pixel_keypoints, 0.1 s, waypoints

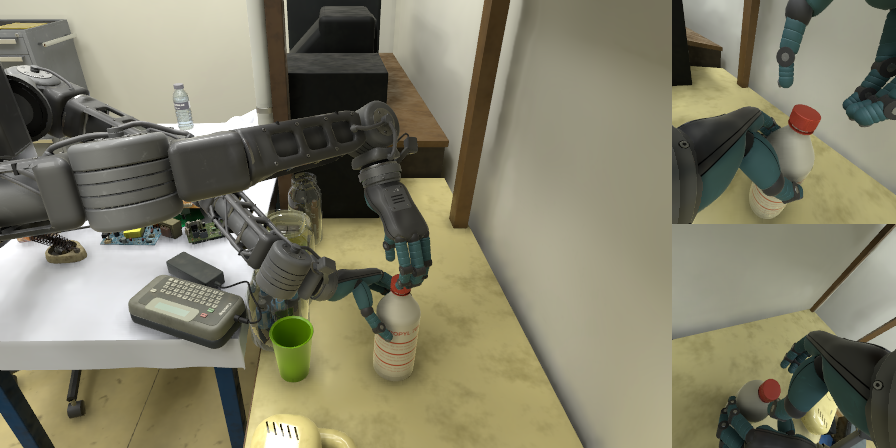R 107 68 699, -1 85 52, 42 48 -77, 56, tips 15 12 124, 21 82 126, 4 82 125, -12 83 122. L 107 165 762, 66 75 0, -52 46 -72, 73, tips 15 -4 124, 21 -91 125, 4 -91 125, -12 -92 122. Camera 670, 0 -85 -53

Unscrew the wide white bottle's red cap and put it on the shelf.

R570467503552544506577585499t500500500i500501500m500500500r500500500 L515562499550659507569619491t500496500i500504500m500504500r500504500
